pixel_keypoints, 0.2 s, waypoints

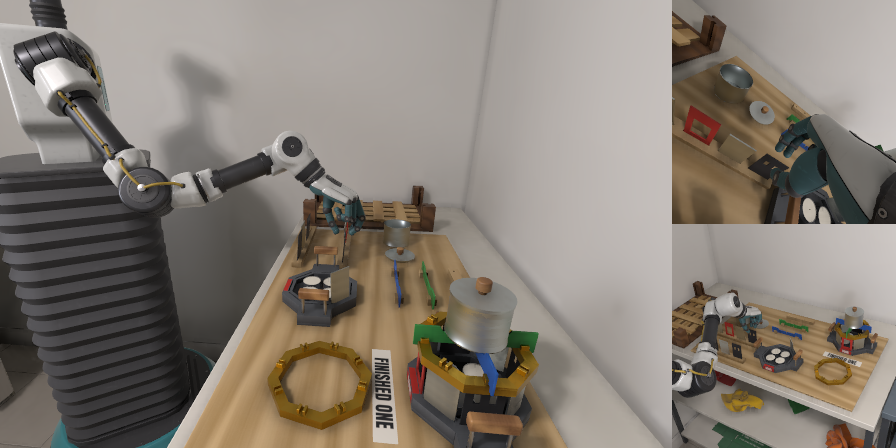R 19 11 802, 8 94 34, 99 -4 -12, 22, tips 15 28 124, 24 66 125, 6 66 125, -10 40 66, -22 39 59. Base. Camera 391, 1 -94 -35

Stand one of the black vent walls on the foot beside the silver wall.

R503443508500516508514515509t500499500i500500500m500500499r500500500l500500500 B500500500
